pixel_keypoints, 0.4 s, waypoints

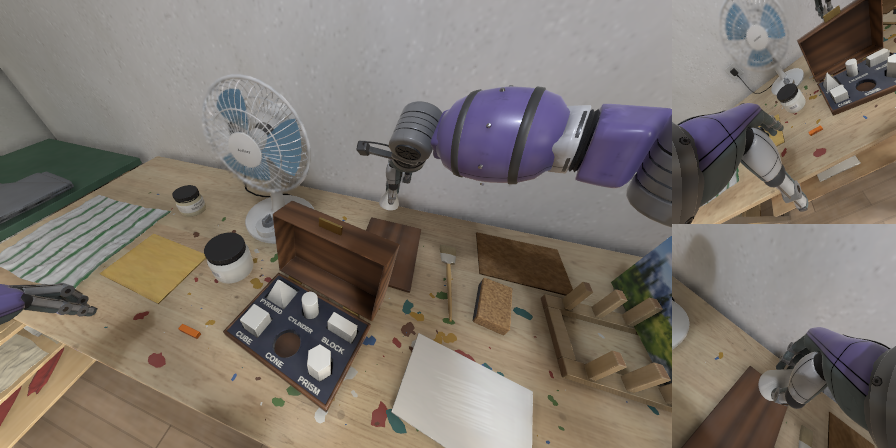R 135 -74 605, 0 73 69, 24 -67 71, 26, tips 15 25 124, 24 67 125, 6 66 125, -10 43 56. L -389 163 331, 0 73 68, -29 65 -70, 96, tips 15 12 123, 21 -106 124, 4 -106 125, -13 -107 122. Base. Head 0 43. Camera 671, 0 -73 -68

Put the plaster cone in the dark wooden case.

R552326202541433250543420244t501512497i499494498m500495498r500500500 B500500500
